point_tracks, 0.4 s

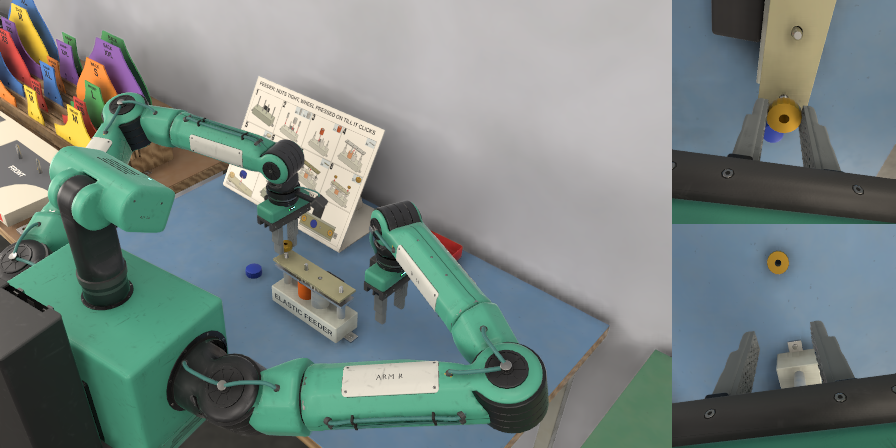R 105 166 1338, -1 80 60, -69 43 -59, 46. L -109 43 1495, -1 81 59, -69 43 -59, 28. Base. Camera 1924, 0 -81 -59
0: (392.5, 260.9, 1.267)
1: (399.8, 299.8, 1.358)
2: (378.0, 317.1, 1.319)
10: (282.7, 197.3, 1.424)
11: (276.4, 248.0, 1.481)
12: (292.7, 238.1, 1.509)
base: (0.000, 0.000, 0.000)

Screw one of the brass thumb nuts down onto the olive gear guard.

0: (407.4, 303.3, 1.291)
1: (414.0, 338.9, 1.382)
2: (392.9, 357.0, 1.343)
10: (282.9, 197.3, 1.423)
11: (281.5, 245.2, 1.488)
12: (288.3, 241.1, 1.500)
